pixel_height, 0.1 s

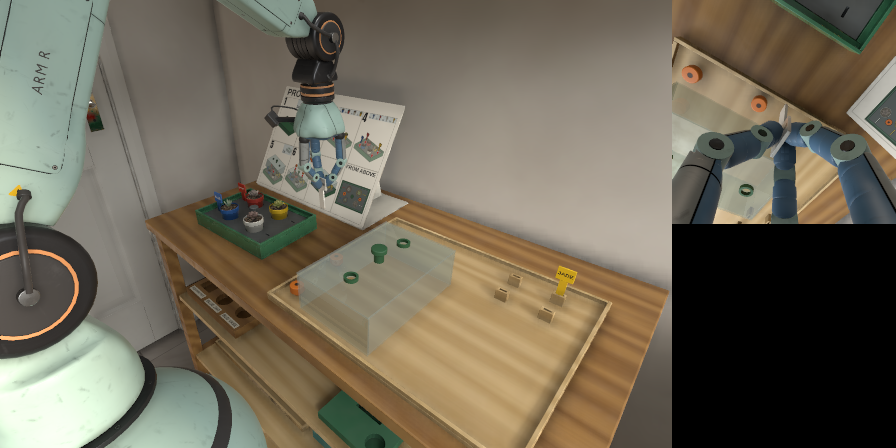R -36 299 704, 0 100 -1, 68 1 73, 1, tips 0 -10 147, 6 4 146, -6 4 146. Base. Camera 474, -1 49 87, 100 3 0

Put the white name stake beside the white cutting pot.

R296178171500499501499t500511494i493491495m507491495 B500500500
